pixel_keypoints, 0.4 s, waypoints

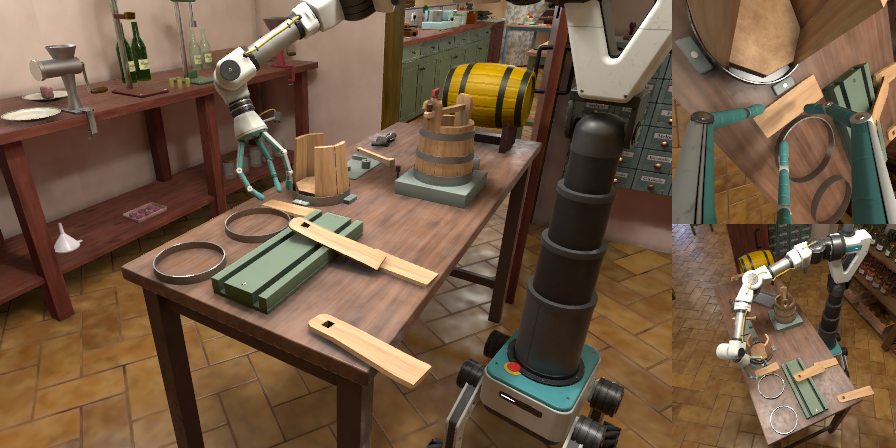R -154 -87 1209, 37 92 13, -5 16 -99, 69, tips 0 -41 200, 36 20 200, -36 21 200. Base. Camera 517, 0 -89 -45

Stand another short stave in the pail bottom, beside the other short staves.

R422398510442461507437466514t500503500i497499500m503499500 B500500500
